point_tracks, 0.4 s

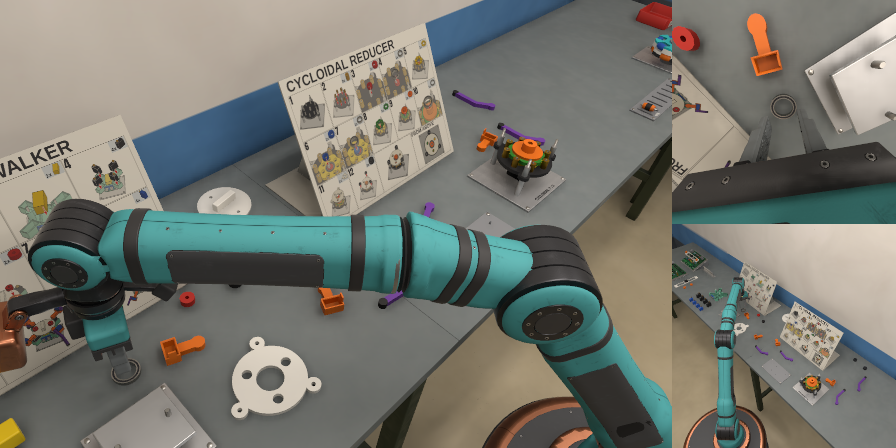R -311 185 768, -7 72 69, 43 65 -63, 36. Base. Camera 741, 7 -72 -69
0: (98.5, 299.9, 0.685)
1: (114.4, 336.8, 0.786)
2: (121.3, 368.0, 0.750)
base: (0.000, 0.000, 0.000)

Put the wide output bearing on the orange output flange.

0: (101.0, 304.4, 0.693)
1: (115.5, 336.1, 0.798)
2: (124.4, 376.1, 0.753)
